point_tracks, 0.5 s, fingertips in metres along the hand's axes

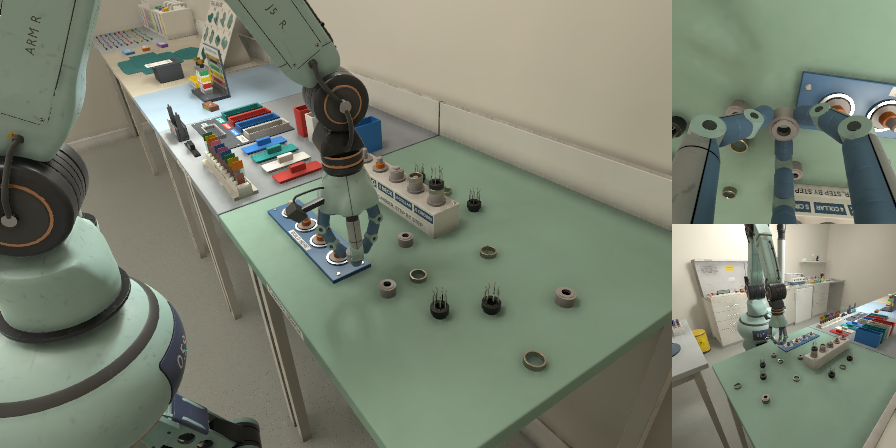R 29 43 731, 12 83 54, -13 -53 84, 22, tips 0 -19 146, 16 9 146, -18 10 146. Base. Camera 497, -11 -83 -54
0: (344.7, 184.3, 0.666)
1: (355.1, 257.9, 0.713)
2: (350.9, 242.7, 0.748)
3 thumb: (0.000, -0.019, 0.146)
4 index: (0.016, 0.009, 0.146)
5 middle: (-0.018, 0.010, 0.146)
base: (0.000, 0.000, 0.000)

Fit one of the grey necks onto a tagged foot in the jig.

0: (325.8, 164.9, 0.710)
1: (334.8, 233.1, 0.764)
2: (334.8, 224.2, 0.787)
3 thumb: (0.000, -0.010, 0.142)
4 index: (0.005, 0.003, 0.141)
5 middle: (-0.006, 0.004, 0.141)
